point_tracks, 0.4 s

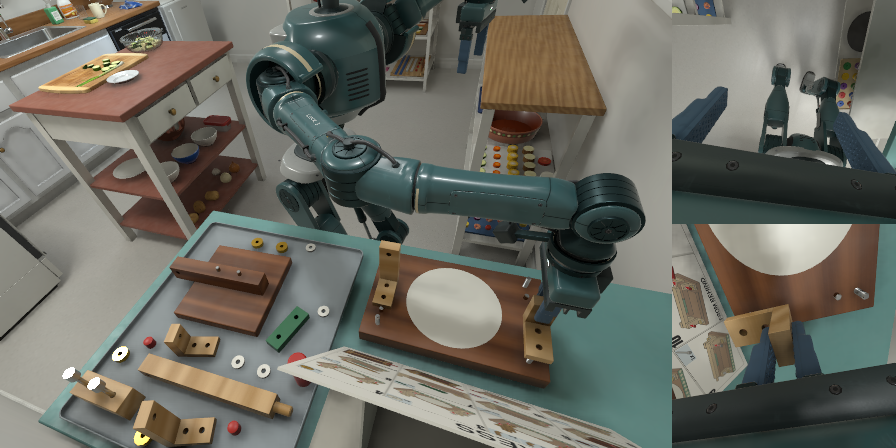R 319 129 520, 11 70 70, 32 -70 64, 18. L 326 -400 819, 10 70 70, -55 63 -55, 110. Base. Camera 613, -10 -70 -70
0: (572.2, 257.9, 0.435)
1: (543.4, 317.7, 0.508)
2: (541.6, 296.7, 0.532)
10: (480.1, -0.5, 0.734)
11: (460.6, 67.5, 0.783)
12: (478.5, 48.3, 0.855)
base: (0.000, 0.000, 0.000)

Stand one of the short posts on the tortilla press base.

0: (571.0, 259.4, 0.438)
1: (542.0, 314.0, 0.515)
2: (541.0, 302.7, 0.529)
10: (480.1, -0.5, 0.734)
11: (460.6, 67.5, 0.783)
12: (478.4, 48.2, 0.855)
